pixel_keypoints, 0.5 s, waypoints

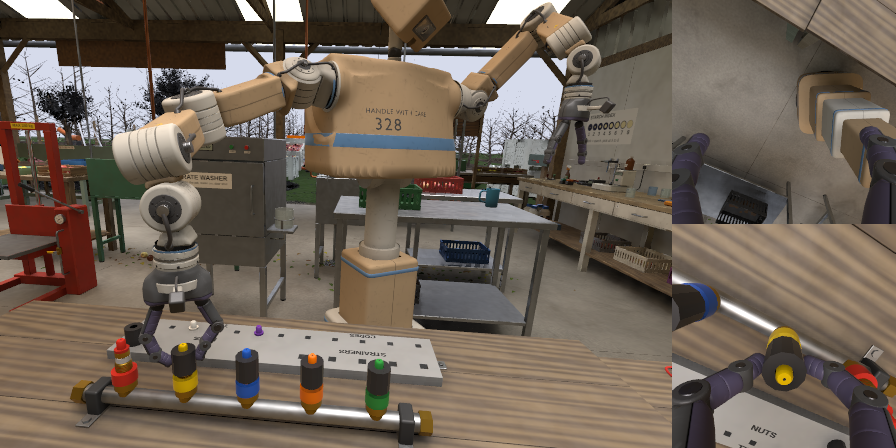R -236 202 525, -4 97 23, -93 5 -36, 27, tips 0 -22 145, 0 21 146. L 601 -170 888, -4 97 23, -90 7 -44, 126, tips 0 75 146, 0 -74 147. Base. Camera 1275, 4 -97 -23

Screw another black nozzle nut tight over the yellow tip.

R343585498369688504326699493t500492500i500509500 L736330500709401500743402500 B500500500
